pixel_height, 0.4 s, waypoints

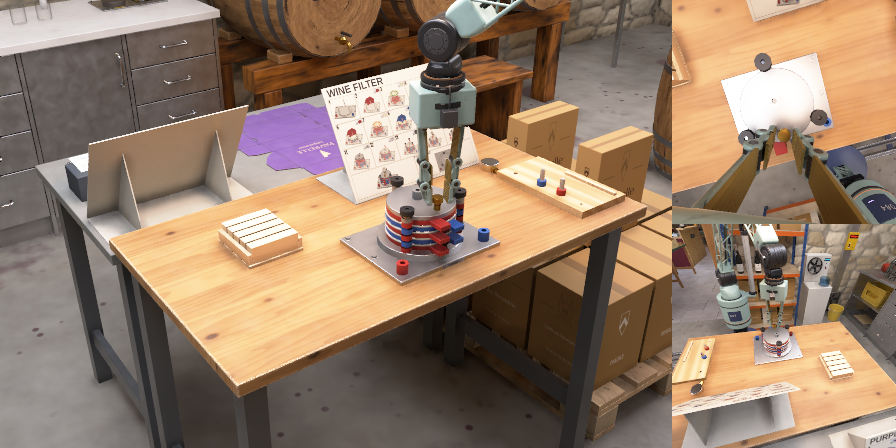R 203 760 1510, 0 100 0, 98 0 18, 32. Camera 899, -1 48 88, 100 2 0

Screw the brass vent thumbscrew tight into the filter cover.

R437191138500431500500
